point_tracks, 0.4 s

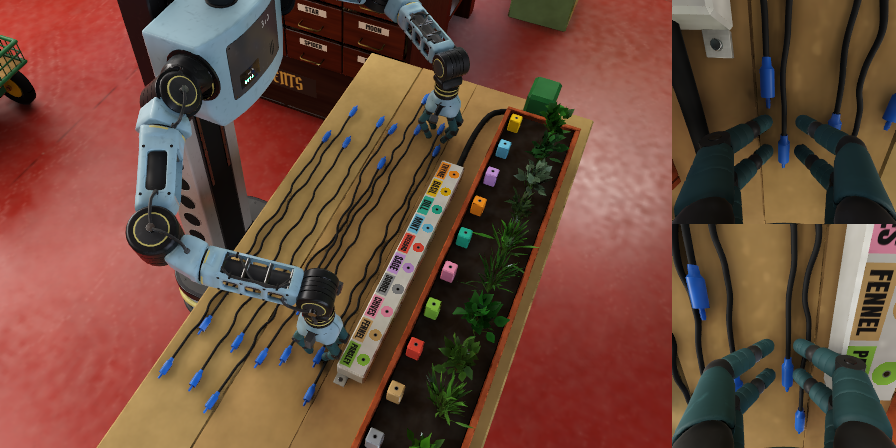R -30 248 1285, 1 57 82, 91 34 -25, 19, tips 19 -18 131, 19 18 131, -19 18 131, -19 -18 131. L 270 -242 1643, 0 60 80, -90 -34 26, 23, tips 19 19 131, 19 -20 131, -19 -20 131, -19 20 131. Base. Camera 1202, 0 -59 -81
0: (318.6, 317.4, 1.186)
1: (311.9, 340.1, 1.289)
2: (329.0, 347.4, 1.280)
3: (0.019, -0.018, 0.131)
4: (0.019, 0.018, 0.131)
5: (-0.019, 0.018, 0.131)
6: (-0.019, -0.018, 0.131)
10: (443.9, 95.9, 1.547)
11: (429.8, 128.3, 1.649)
12: (445.3, 133.3, 1.637)
13: (0.019, 0.019, 0.131)
14: (0.019, -0.020, 0.131)
15: (-0.019, -0.020, 0.131)
16: (-0.019, 0.020, 0.131)
base: (0.000, 0.000, 0.000)

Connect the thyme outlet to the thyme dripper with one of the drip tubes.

0: (317.8, 319.1, 1.195)
1: (311.3, 341.5, 1.298)
2: (328.1, 348.8, 1.288)
10: (443.3, 98.5, 1.554)
11: (429.3, 130.5, 1.656)
12: (444.7, 135.6, 1.645)
13: (0.019, 0.020, 0.131)
